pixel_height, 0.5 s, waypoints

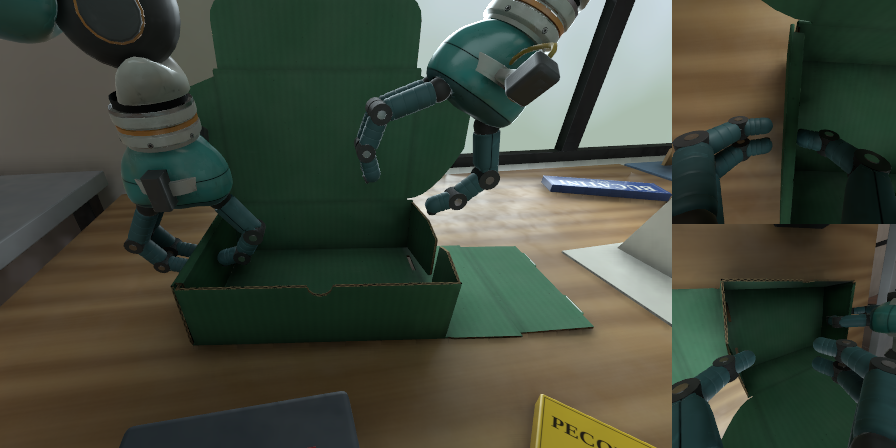R 65 118 281, -50 86 -2, -86 -50 -3, 60, tips 0 -39 137, 12 38 139, -12 37 139. L -141 207 278, 0 99 15, 100 0 3, 22, tips 0 20 130, 12 -19 130, -12 -19 131. Base. Head -7 29. Camera 247, 0 49 87, 100 0 0

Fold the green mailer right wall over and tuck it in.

R401188128500500500501t500499500i500500499m500500500 L211264037500500500491t500494500i500504501m500505500 B500500500
